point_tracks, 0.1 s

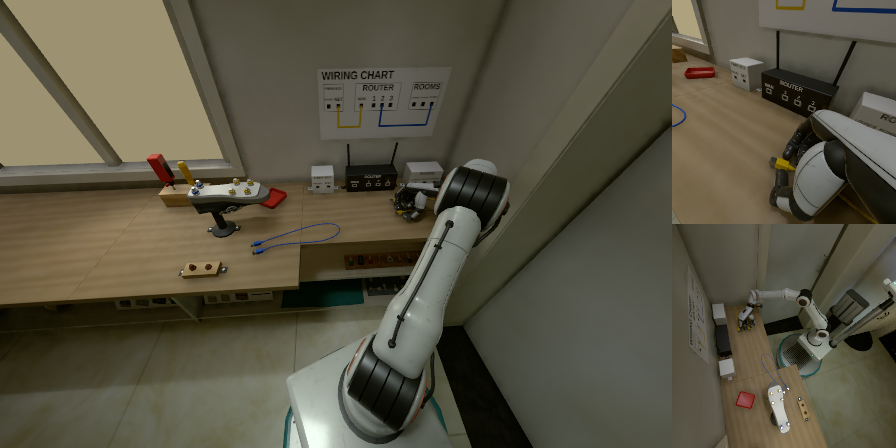R 272 -43 952, -44 75 50, -36 -65 66, 9, tips 24 45 154, 25 88 157, 9 62 105, -14 57 94, -30 56 85. Base. Camera 1424, 0 -71 -71
0: (416.5, 189.6, 0.892)
1: (401.0, 215.0, 0.942)
2: (397.2, 210.8, 0.961)
3: (0.024, 0.045, 0.154)
4: (0.025, 0.088, 0.157)
5: (0.009, 0.062, 0.105)
6: (-0.014, 0.057, 0.094)
7: (-0.030, 0.056, 0.085)
base: (0.000, 0.000, 0.000)

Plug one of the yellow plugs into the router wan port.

0: (416.1, 190.4, 0.895)
1: (400.7, 215.7, 0.945)
2: (396.9, 211.5, 0.964)
3: (0.025, 0.045, 0.154)
4: (0.025, 0.087, 0.157)
5: (0.009, 0.062, 0.106)
